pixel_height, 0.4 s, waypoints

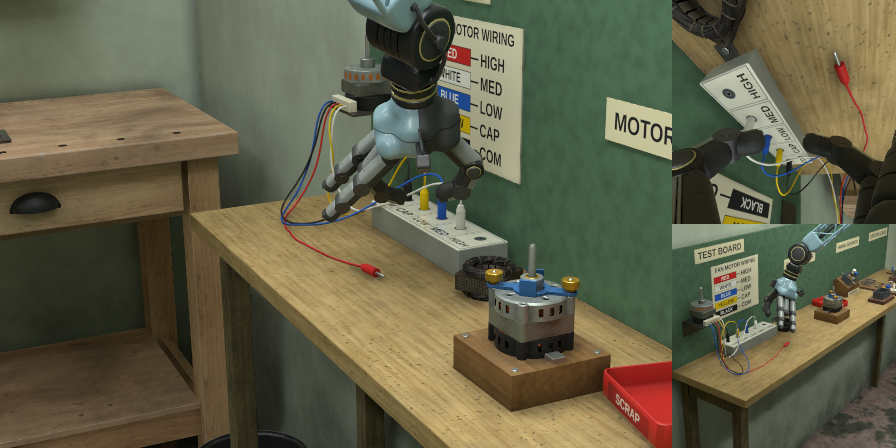R 107 423 1491, 8 90 43, -100 6 5, 39, tips 0 -32 158, 30 125 157, 0 30 160, -30 125 156. Camera 522, -1 29 96, 100 3 0

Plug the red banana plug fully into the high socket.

R385201093454476501499t500500500i500499501m500500500
